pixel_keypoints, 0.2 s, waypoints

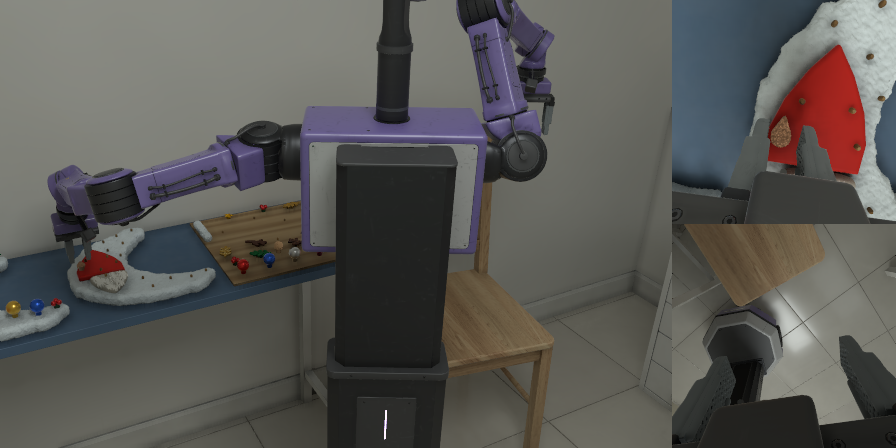R 461 -235 1781, -1 89 45, 100 2 -2, 94. L -612 73 1729, -12 75 65, 89 -20 41, 27. Base. Camera 927, 1 -89 -45

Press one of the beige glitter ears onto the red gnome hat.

R691285500 L238483505248544496239546502
